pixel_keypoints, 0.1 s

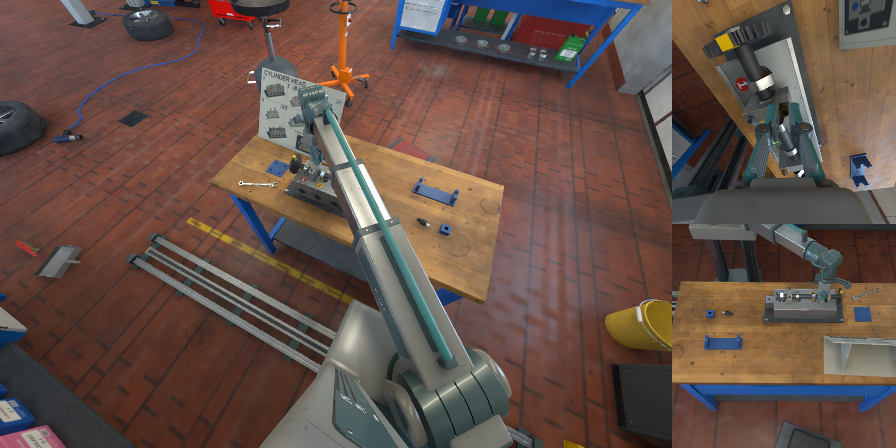R -71 -251 854, 0 50 87, 68 -63 37, 12. Base. Head 27 60. Camera 777, 0 -50 -87

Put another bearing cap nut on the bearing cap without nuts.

R478361500477405497485396502 B500500500 E500500
